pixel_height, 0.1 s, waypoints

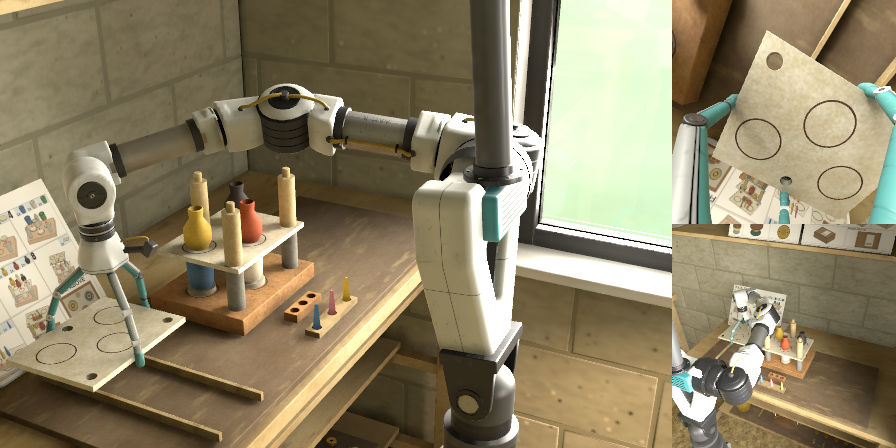R -400 817 1348, 3 100 6, -47 7 -88, 175, tips 0 -80 203, 100 58 185, -99 58 186. Base. Camera 887, -1 41 91, 100 2 0

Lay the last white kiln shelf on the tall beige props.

R130268188499500500500t500508501i454488513m543492512 B500500500
